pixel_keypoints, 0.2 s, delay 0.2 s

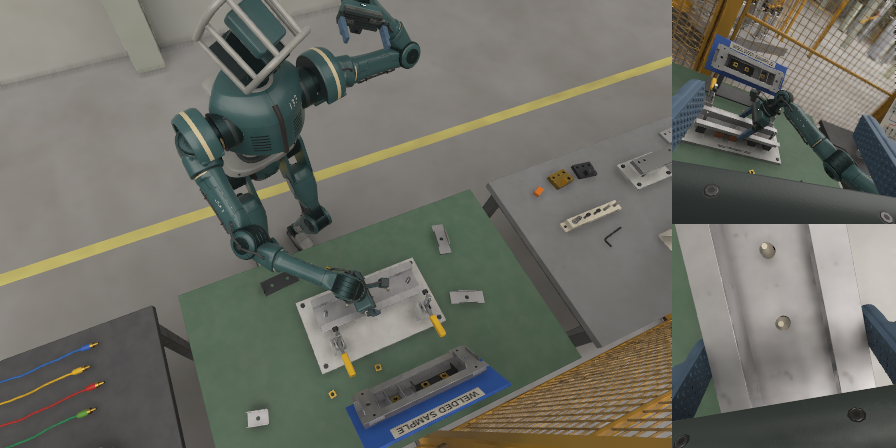R 100 219 1206, 36 27 89, 38 83 -41, 104. L 82 -484 1045, 16 91 -38, -92 0 -38, 110. Base. Camera 2067, 3 -46 -89

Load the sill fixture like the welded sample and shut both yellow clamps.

R519599506522578506540636504 L521179500 B500500500
